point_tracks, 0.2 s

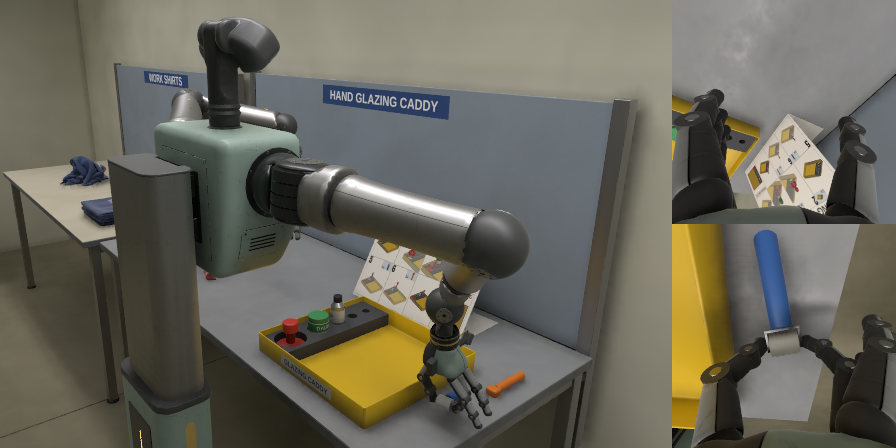R 231 377 1216, 7 92 38, 75 21 -63, 36, tips 0 -27 145, 23 89 139, 0 27 147, -23 92 137. L -110 1 1765, 12 91 40, 36 -42 83, 126, tips 0 76 145, 23 -74 147, 0 -74 147, -23 -74 147. Base. Camera 772, 1 -95 -30
0: (443.6, 352.8, 1.170)
1: (432.0, 394.2, 1.234)
2: (454.9, 405.0, 1.198)
3: (0.000, -0.027, 0.145)
4: (0.023, 0.089, 0.139)
5: (0.000, 0.027, 0.147)
6: (-0.023, 0.092, 0.137)
10: (293.7, 187.2, 1.717)
11: (308.9, 213.7, 1.826)
12: (289.6, 233.5, 1.704)
13: (0.000, 0.076, 0.145)
14: (0.023, -0.074, 0.147)
15: (0.000, -0.074, 0.147)
16: (-0.023, -0.074, 0.147)
base: (0.000, 0.000, 0.000)

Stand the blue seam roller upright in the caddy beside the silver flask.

0: (446.8, 337.7, 1.166)
1: (437.9, 381.8, 1.224)
2: (455.0, 389.4, 1.198)
3: (0.000, -0.023, 0.144)
5: (0.000, 0.020, 0.146)
6: (-0.023, 0.089, 0.140)
10: (293.6, 187.3, 1.717)
11: (308.8, 213.8, 1.827)
12: (289.6, 233.5, 1.705)
